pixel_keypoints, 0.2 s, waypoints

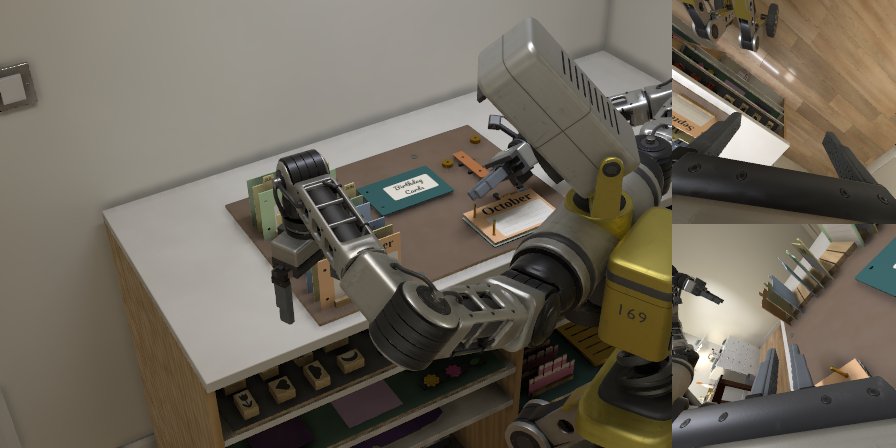R 276 -62 1878, -73 61 -32, -31 12 94, 17. L -35 102 1439, 5 81 59, -60 49 -63, 110. Base. Camera 1172, -5 -81 -59

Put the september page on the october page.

R668410486630464487620463487 L470504500
